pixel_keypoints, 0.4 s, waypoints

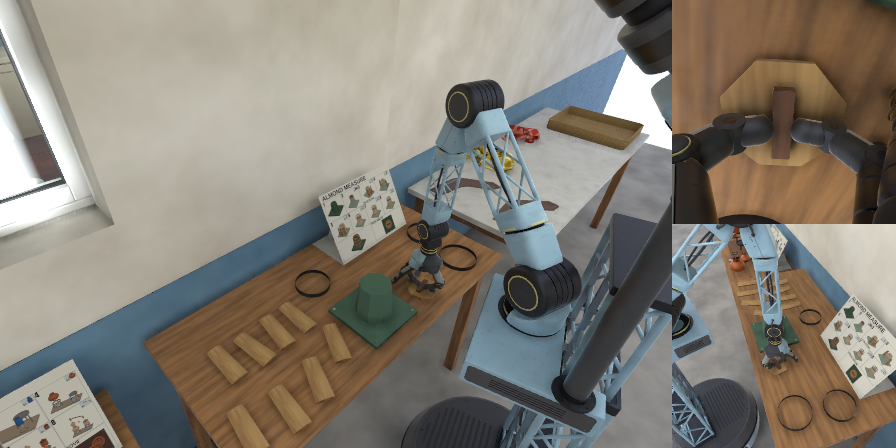R 329 239 1570, -1 81 59, -83 -34 44, 13, tips 0 -21 157, 30 103 173, 0 16 159, -30 103 173. Base. Camera 1130, 2 -81 -59

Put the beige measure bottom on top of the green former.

R585535462584575465579571462t500505498i500495502m500493497r500494502 B500500500
